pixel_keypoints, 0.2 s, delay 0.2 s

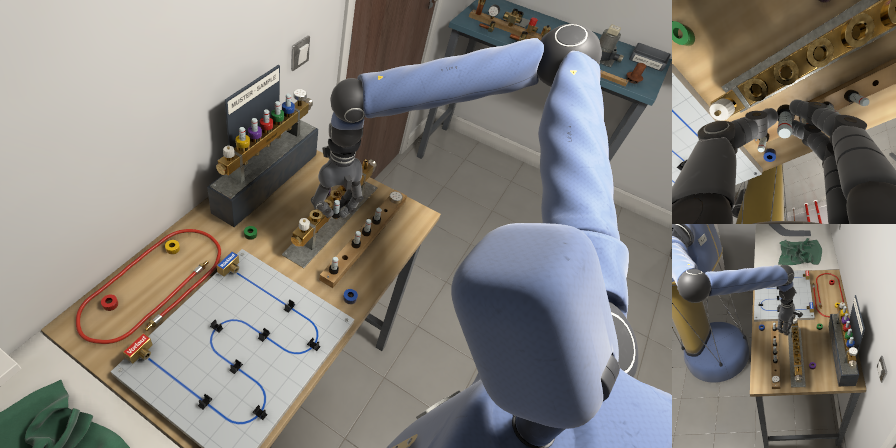R -1 -39 1340, -9 66 75, 91 -26 33, 13, tips 0 -19 176, 15 16 177, -15 16 178. Camera 1118, 9 -66 -75

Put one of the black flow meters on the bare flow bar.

R498408505492461504495454505t500522490i500483493m500482493
